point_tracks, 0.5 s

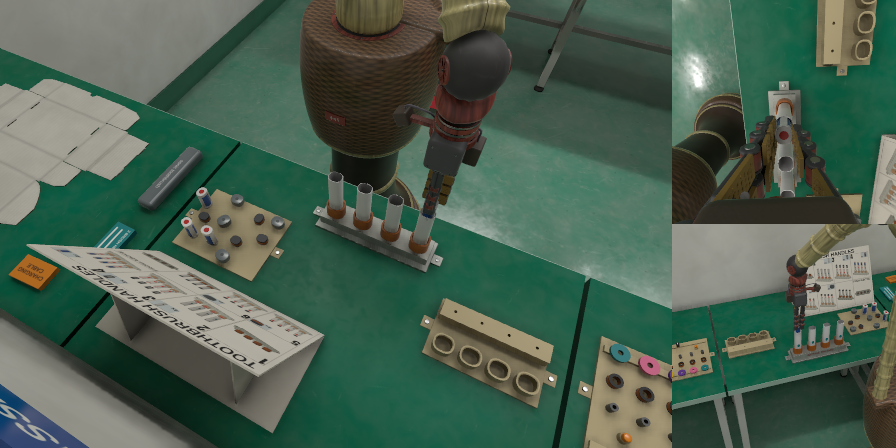R 175 -44 730, 2 54 84, -45 75 -47, 19. Base. Camera 787, -2 -55 -84
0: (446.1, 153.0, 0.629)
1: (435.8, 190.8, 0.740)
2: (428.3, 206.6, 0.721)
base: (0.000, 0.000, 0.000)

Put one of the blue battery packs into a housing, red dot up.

0: (444.6, 158.6, 0.640)
1: (433.7, 197.1, 0.748)
2: (428.4, 208.5, 0.734)
